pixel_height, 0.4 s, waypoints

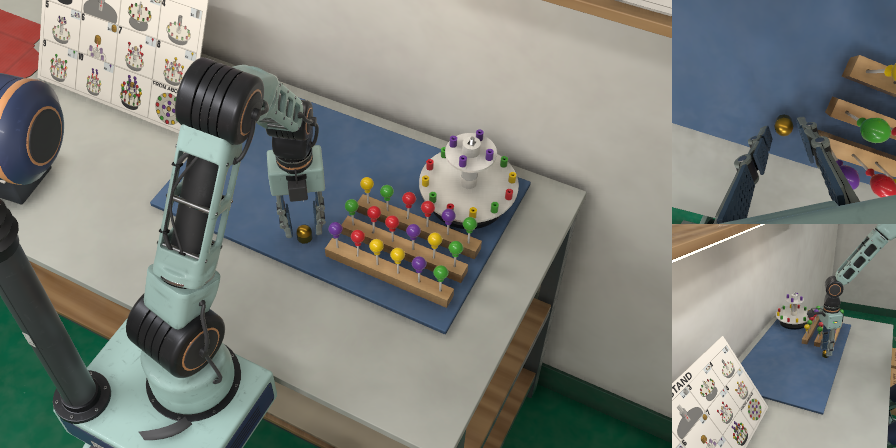R -139 1366 1077, -1 100 0, 100 1 9, 42. Base. Camera 1421, -4 78 62, 100 6 0

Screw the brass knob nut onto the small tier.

R303229039500500500500
